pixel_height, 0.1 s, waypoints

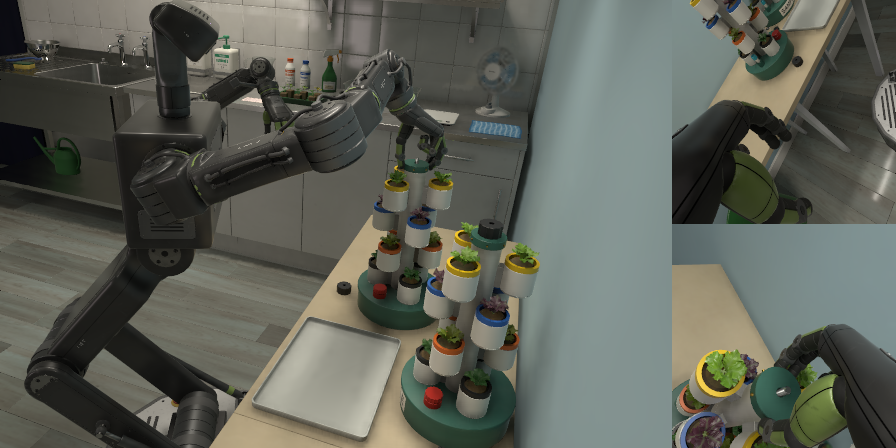R 196 358 1055, -1 100 2, 97 1 24, 48, tips 15 13 124, 24 75 126, 6 76 126, -11 43 56, -22 42 51. L -159 470 1500, 0 100 0, -58 0 81, 62, tips 15 -8 124, 24 -85 126, 6 -85 125, -10 -40 66, -22 -39 59. Base. Camera 734, 2 44 90, 100 -6 0

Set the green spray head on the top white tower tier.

R416161377499500498505t499497500i500503500m500503500r500500500l501499501 L274142263500499500501t500500500i500500500m500500500r500500500l500500500 B500500500
